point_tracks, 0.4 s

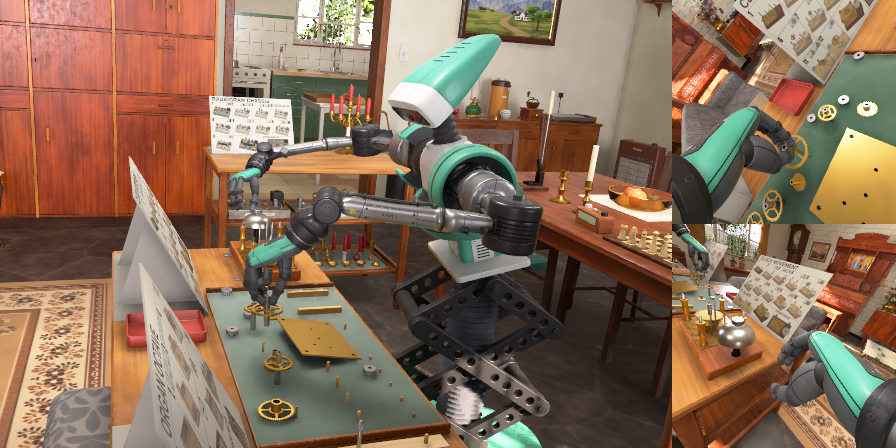R -265 -51 1921, 6 97 -25, -61 -17 -78, 36, tips 15 21 124, 24 72 125, 7 72 126, -10 41 66, -21 40 59. L -128 137 1217, -7 96 28, 98 12 -15, 2, tips 16 -36 124, 24 -53 126, 6 -53 125, -10 -41 59, -22 -41 54. Base. Camera 595, 8 -96 -27
0: (244.0, 167.0, 1.951)
1: (251.7, 207.4, 1.943)
2: (238.0, 203.8, 1.899)
3: (0.015, 0.021, 0.124)
4: (0.024, 0.072, 0.125)
5: (0.007, 0.072, 0.126)
6: (-0.010, 0.041, 0.066)
7: (-0.021, 0.040, 0.059)
10: (269.5, 234.9, 1.184)
11: (272.1, 297.1, 1.216)
12: (260.9, 295.6, 1.219)
13: (0.016, -0.036, 0.124)
14: (0.024, -0.053, 0.126)
15: (0.006, -0.053, 0.125)
16: (-0.010, -0.041, 0.059)
17: (-0.022, -0.041, 0.054)
base: (0.000, 0.000, 0.000)

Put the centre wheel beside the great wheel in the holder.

0: (244.0, 167.1, 1.952)
1: (251.6, 207.4, 1.943)
2: (238.0, 203.8, 1.900)
7: (-0.022, 0.040, 0.059)
10: (273.2, 232.9, 1.185)
11: (275.3, 295.0, 1.217)
12: (264.8, 293.7, 1.219)
13: (0.015, -0.042, 0.123)
14: (0.023, -0.049, 0.124)
15: (0.006, -0.049, 0.124)
16: (-0.010, -0.041, 0.060)
17: (-0.022, -0.041, 0.053)
